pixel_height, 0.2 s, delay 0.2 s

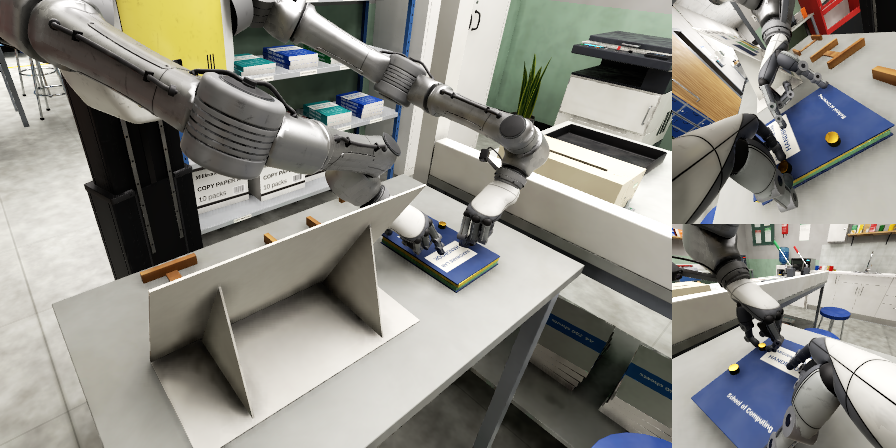R 198 528 757, 29 85 44, 81 2 -59, 76, tips 8 -13 132, 16 111 134, 7 47 81, -11 43 72. L 326 537 764, -2 100 -1, 71 2 70, 10, tips 17 -32 122, 19 -70 124, 7 -47 74, -11 -44 66. Base. Camera 565, 2 55 84, 100 -4 0

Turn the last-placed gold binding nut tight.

R413243025500500501485t501507502i497487502m500500500r501500500 L470242028499406499502t500501500i499499500m500500505r500500505
